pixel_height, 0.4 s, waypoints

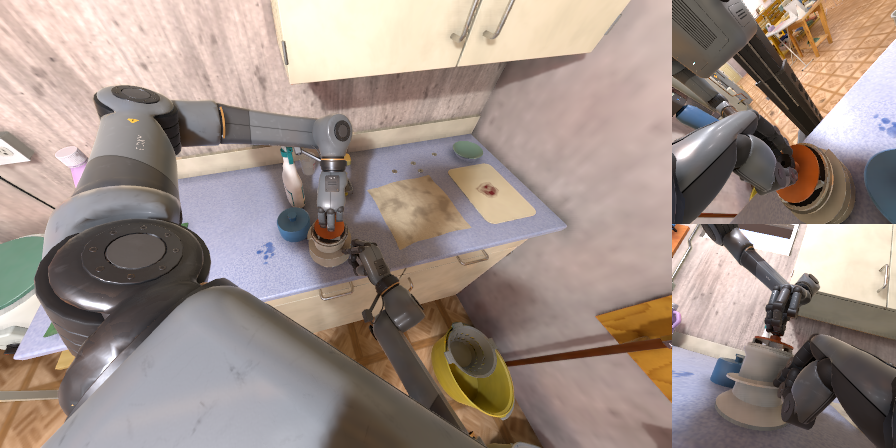R 34 582 323, -59 55 59, -7 -76 65, 0, tips 24 44 81, 24 49 124, 6 44 75, -13 40 67. L -24 486 370, 0 100 -1, 0 1 100, 19, tips 17 -28 124, 25 -61 125, 6 -65 124, -13 -40 62. Base. Head 30 54. Camera 644, 0 81 59, 100 0 0

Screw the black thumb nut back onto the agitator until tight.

R346251057499500499500t500501499i500501500m500499500r500499500 L326218157500540500485t502480495i499510497m500507497r500500496 B500500500
